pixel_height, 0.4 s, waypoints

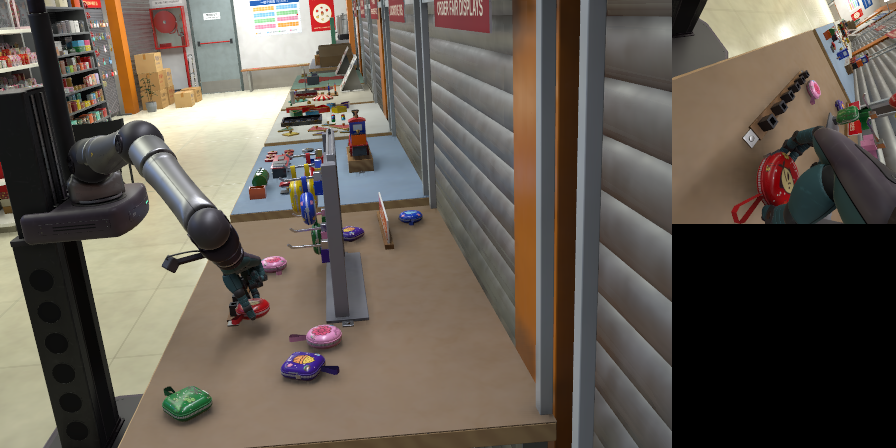R -225 563 1272, 31 95 -3, -8 6 100, 62, tips 15 8 124, 24 86 126, 6 85 125, -9 40 59, -21 41 53. Base. Camera 617, -3 30 95, 100 9 0

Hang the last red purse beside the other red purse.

R252272101464455470485t501515499i499492500m500492499r499500499l500501498 B501500500
